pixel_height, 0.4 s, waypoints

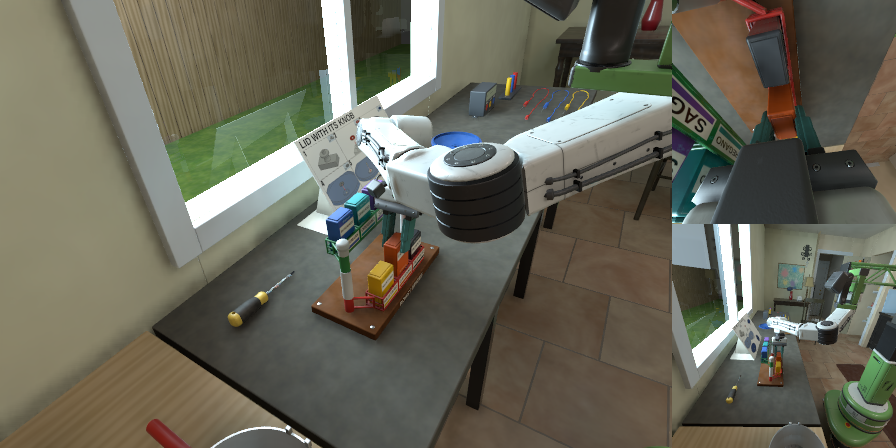R 79 499 674, -16 96 -23, 82 0 -57, 31. Base. Camera 622, -5 54 84, 100 10 0

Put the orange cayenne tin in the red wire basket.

R395253095500500500469 B500500500
